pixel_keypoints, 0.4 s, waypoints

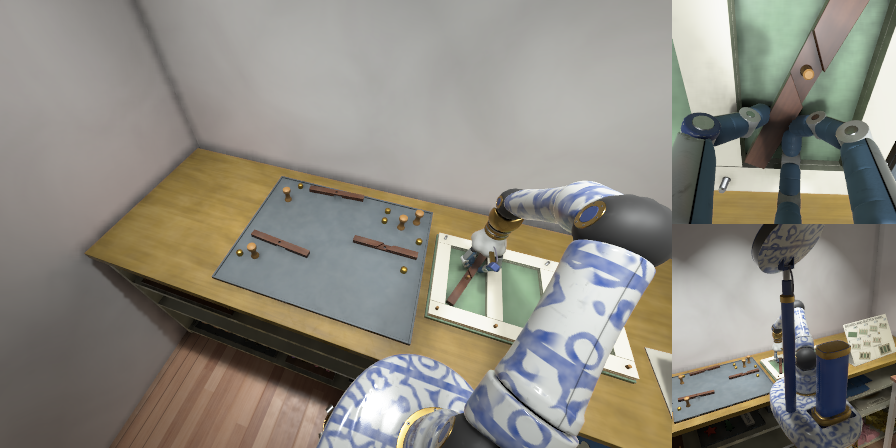R 417 123 854, -3 68 73, -70 -53 47, 13, tips 0 -21 145, 6 10 142, -4 10 141. Base. Camera 772, 0 -63 -78

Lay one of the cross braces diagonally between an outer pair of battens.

R653523503642567500629554506t500533478i473478472m525478474 B500500500
